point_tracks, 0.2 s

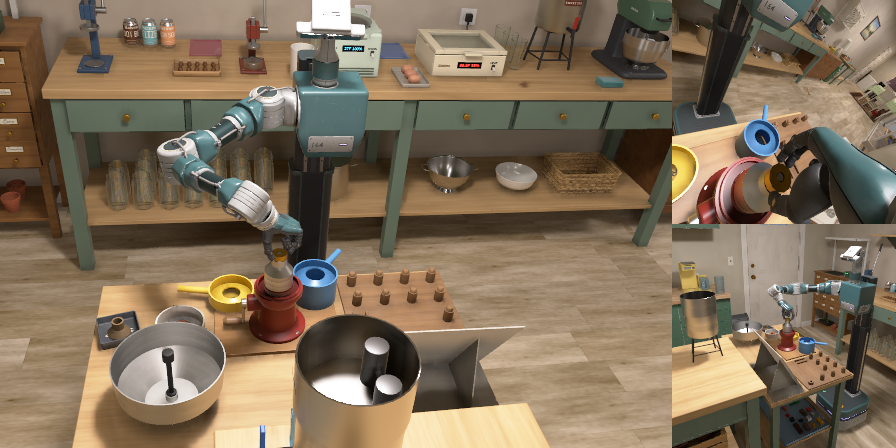R -138 68 1594, -6 83 56, 71 -36 61, 39, tips 14 21 124, 23 75 126, 6 75 125, -10 40 66, -21 39 59. Base. Camera 1209, 8 -83 -56
0: (279.5, 209.8, 1.527)
1: (269.6, 255.3, 1.576)
2: (287.8, 246.2, 1.612)
3: (0.014, 0.021, 0.124)
4: (0.023, 0.075, 0.126)
5: (0.006, 0.075, 0.125)
6: (-0.010, 0.040, 0.066)
7: (-0.021, 0.039, 0.059)
base: (0.000, 0.000, 0.000)

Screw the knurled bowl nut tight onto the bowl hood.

0: (280.3, 209.9, 1.526)
1: (270.6, 255.1, 1.577)
2: (287.8, 246.5, 1.611)
3: (0.015, 0.020, 0.124)
4: (0.023, 0.070, 0.126)
5: (0.006, 0.070, 0.125)
6: (-0.010, 0.040, 0.065)
